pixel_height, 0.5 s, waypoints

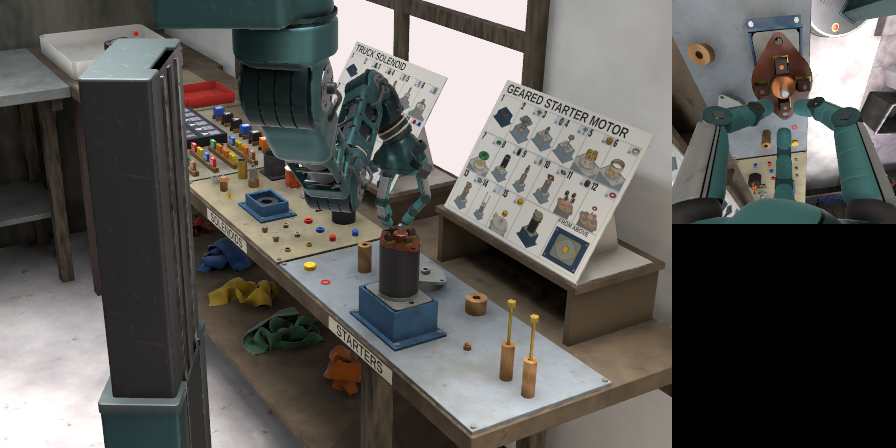R 107 733 1710, -8 100 -4, -99 -7 10, 30, tips 0 -22 152, 18 11 153, -24 14 152. Base. Camera 951, 0 40 92, 100 0 0

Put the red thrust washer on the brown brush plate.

R449205254498524499501t500500499i501500500m500500500
